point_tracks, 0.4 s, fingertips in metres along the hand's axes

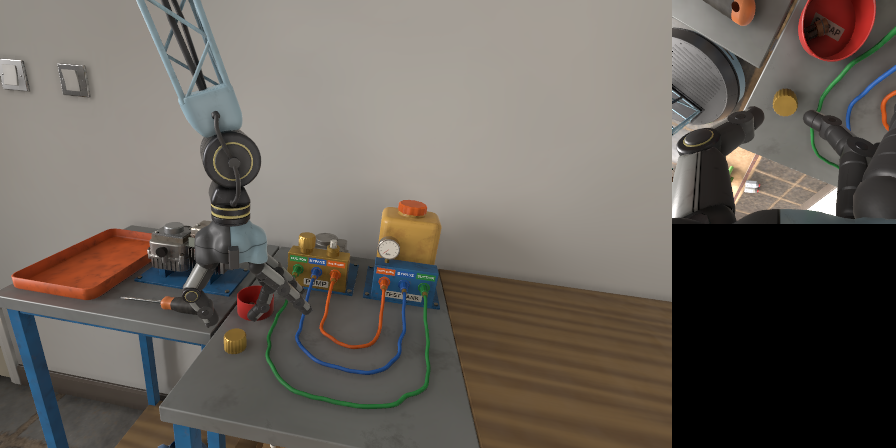R -182 156 628, -8 93 36, 94 -4 33, 48, tips 0 -37 176, 30 125 157, 0 35 178, -30 124 157. Camera 457, 8 -93 -35
0: (230.9, 249.9, 0.585)
1: (211.9, 313.4, 0.616)
2: (251.9, 308.8, 0.639)
3 thumb: (0.000, -0.037, 0.176)
4 index: (0.030, 0.125, 0.157)
5 middle: (0.000, 0.035, 0.178)
6 ring: (-0.030, 0.124, 0.157)

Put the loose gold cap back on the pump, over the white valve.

0: (232.2, 262.0, 0.593)
1: (213.3, 324.1, 0.625)
2: (253.0, 319.2, 0.647)
4 index: (0.030, 0.126, 0.156)
6 ring: (-0.030, 0.124, 0.158)
